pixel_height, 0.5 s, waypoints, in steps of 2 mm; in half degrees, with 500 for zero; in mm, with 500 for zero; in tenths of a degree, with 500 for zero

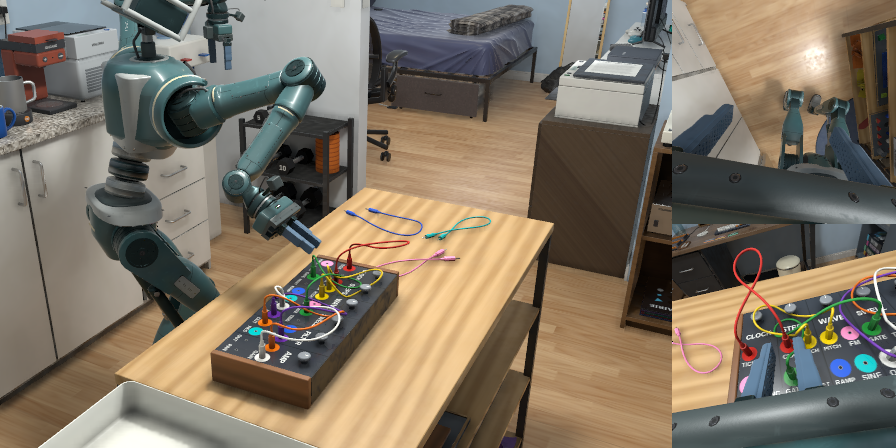R -48 683 1425, 79 49 -37, -43 0 -90, 22. L -361 480 2323, 0 100 0, 51 0 -86, 110. Base. Camera 1621, 0 41 91, 100 -1 0

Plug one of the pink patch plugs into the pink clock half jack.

R310228487500499500504 L219061571500500500500 B500500500
